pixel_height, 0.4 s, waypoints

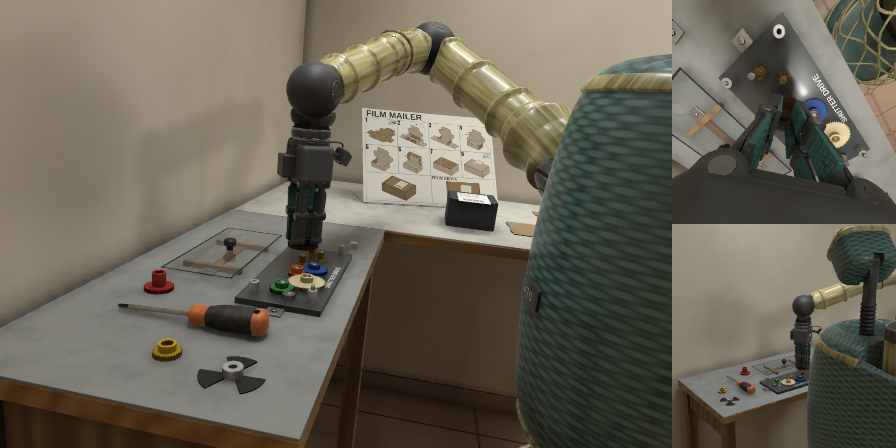R -34 225 806, 0 100 1, 39 1 -92, 16. Base. Camera 293, 2 25 97, 100 -9 0

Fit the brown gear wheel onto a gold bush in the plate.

R303237057499500500484 B500500500
